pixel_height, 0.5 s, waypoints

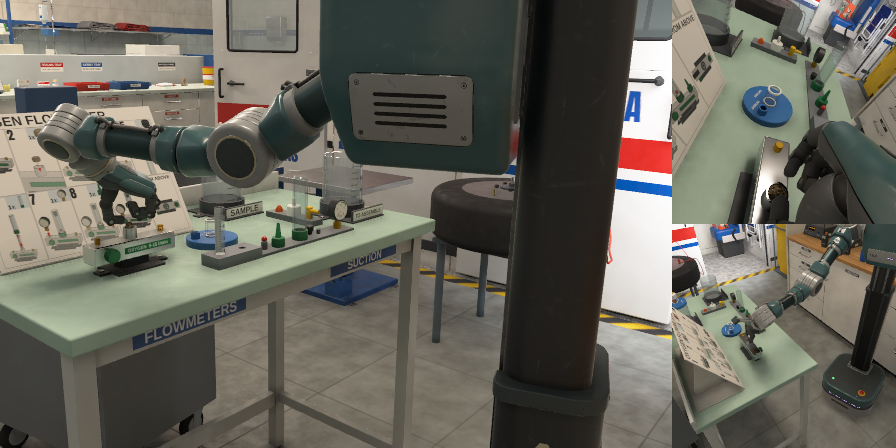R -367 314 1189, -10 97 23, 80 -6 60, 10, tips 17 29 107, 17 65 108, 7 44 74, -10 40 66, -21 39 60. Base. Camera 395, 1 25 97, 100 -2 0

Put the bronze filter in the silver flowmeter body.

R130228072513503510501t500500500i500500500m500500500r500500500l501500499 B500500500
